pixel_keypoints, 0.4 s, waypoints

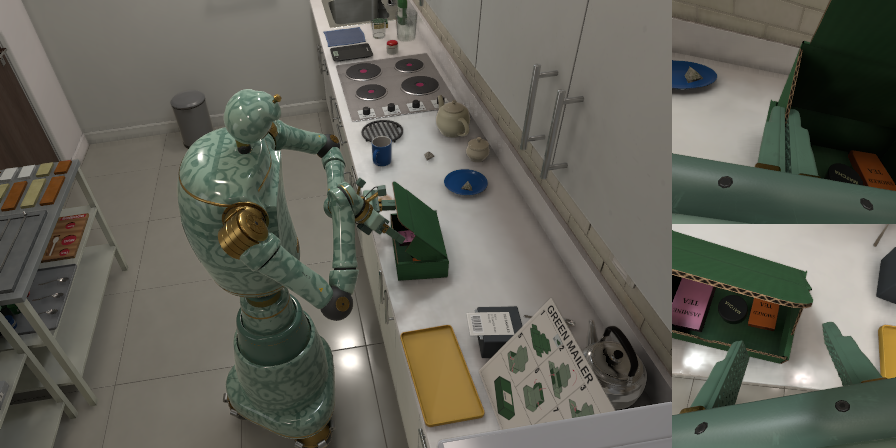R 172 31 1601, 74 49 47, 35 31 -88, 70. L 213 -63 1789, 100 -2 1, 2 66 -75, 2. Base. Camera 1273, -8 -75 -66

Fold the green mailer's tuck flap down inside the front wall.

R535460480547494486567504489 L527471500563472502562469498 B500500500
